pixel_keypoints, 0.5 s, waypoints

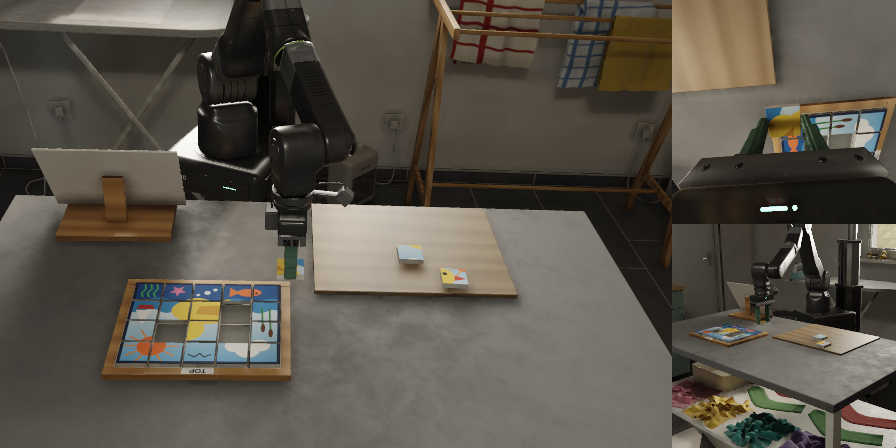R -80 68 1316, -6 83 55, 5 55 -83, 47. Base. Camera 862, 6 -83 -55

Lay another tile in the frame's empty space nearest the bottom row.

R401511460403581461401615463 B500500500
